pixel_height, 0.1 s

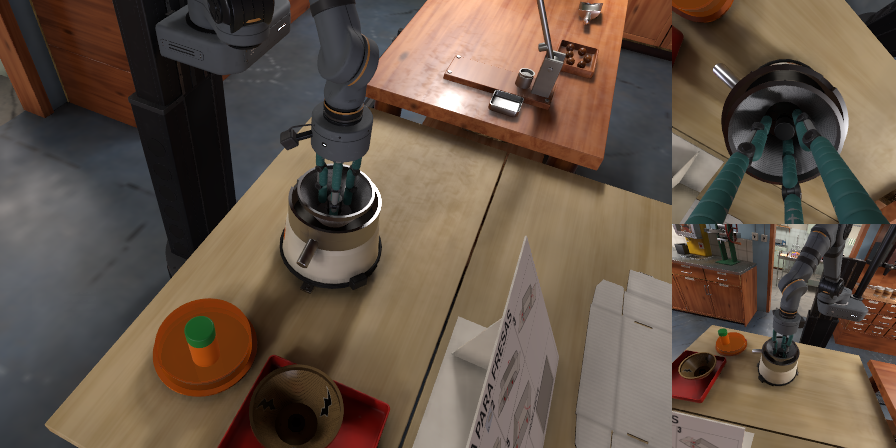R 44 684 678, 0 100 -1, -83 1 55, 39. Camera 835, 5 74 67, 100 -7 0

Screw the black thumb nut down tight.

R334201152500462500461
